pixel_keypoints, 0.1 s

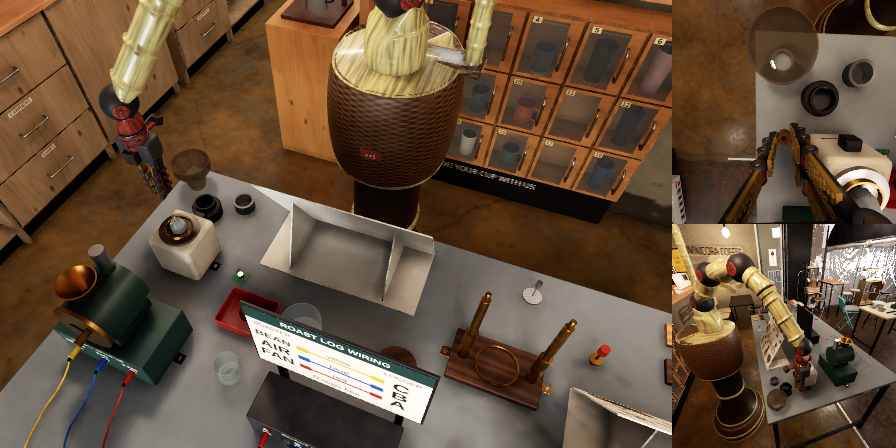R -465 -94 1281, 3 62 78, 95 23 -22, 19. Camera 1062, -2 -62 -78

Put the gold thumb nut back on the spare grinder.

R306387468316441467328439475
